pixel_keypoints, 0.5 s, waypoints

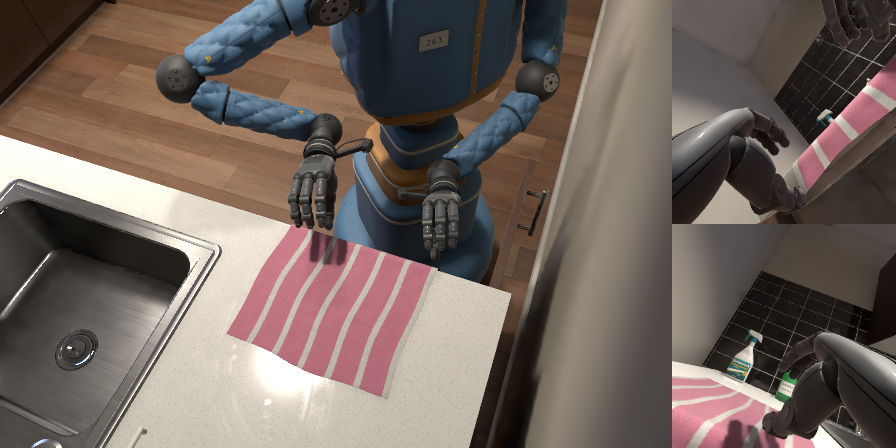R -25 -6 1028, 6 99 -8, -28 -7 -96, 57, tips 17 10 123, 27 84 125, 6 83 124, -16 84 121. L 187 45 1064, -5 95 -32, 19 33 93, 57, tips 17 -10 124, 27 -83 124, 6 -84 125, -16 -84 121. Camera 1817, -8 -56 -82

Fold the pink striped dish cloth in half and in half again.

R483475427497572442483583445t500500500i500500500m500499500r500500500 L598447501598543503597524498t500501500i500500500m500500500r500500500
